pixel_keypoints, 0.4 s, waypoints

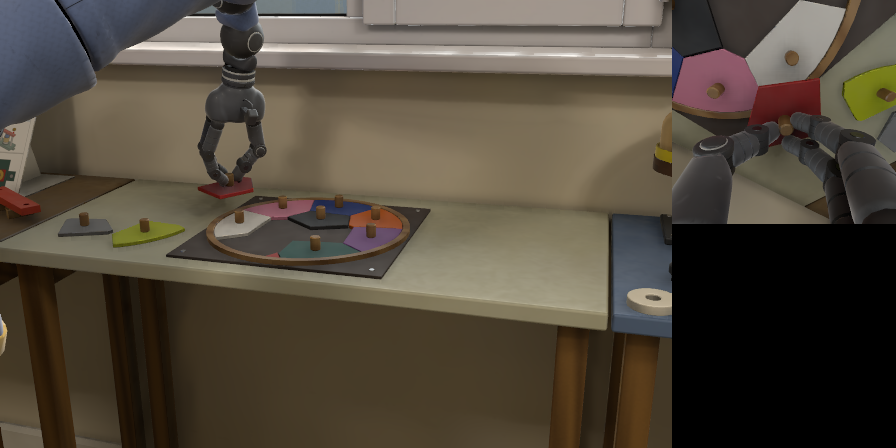R -204 -100 1526, -15 87 46, -90 7 -43, 6, tips 0 -16 177, 15 17 178, -15 8 177. Base. Camera 455, -2 -95 -31

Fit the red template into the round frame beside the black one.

R447347448439440445432442441t500503499i500495498m500500500 B500500500
